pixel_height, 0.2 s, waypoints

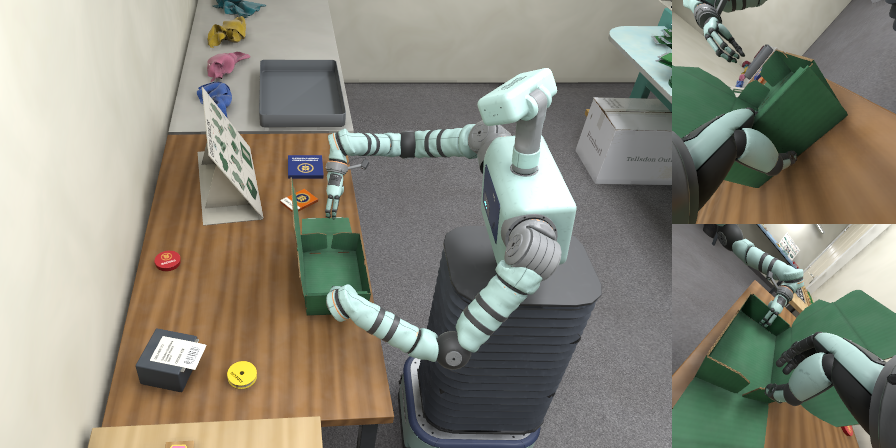R 44 1149 1408, -3 99 -14, -23 -14 -96, 26, tips 13 20 104, 18 59 105, 3 58 105. L 59 1274 1137, -3 99 14, 18 14 -97, 5, tips 13 -33 102, 18 -50 104, 4 -52 104. Base. Camera 1292, 3 65 76, 100 -4 0

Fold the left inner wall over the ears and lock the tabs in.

R332211142500500500501t500500500i500500500m500500500 L336314000498500499495t501493498i500505498m500503499 B500500500
